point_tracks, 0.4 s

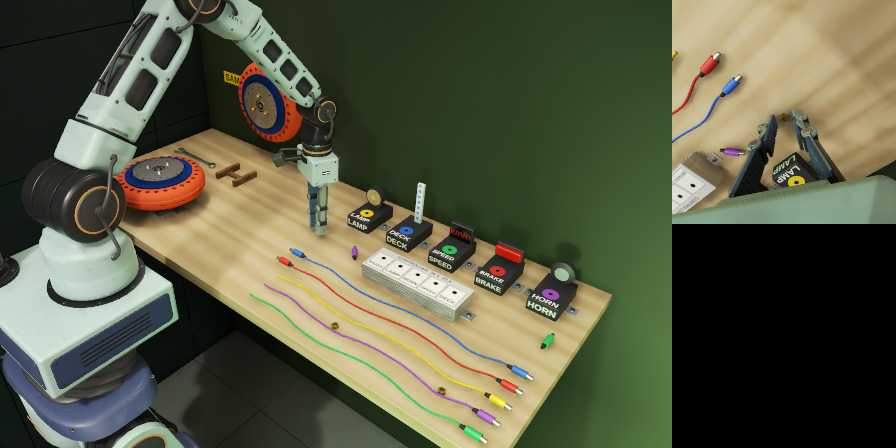R -42 -4 1303, -1 84 55, -40 -51 76, 27. Base. Camera 1621, 1 -84 -55
0: (316.5, 175.3, 1.237)
1: (320.7, 226.7, 1.285)
2: (313.0, 216.3, 1.321)
base: (0.000, 0.000, 0.000)

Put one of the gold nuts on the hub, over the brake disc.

0: (316.4, 178.2, 1.242)
1: (318.4, 226.2, 1.300)
2: (315.1, 221.7, 1.316)
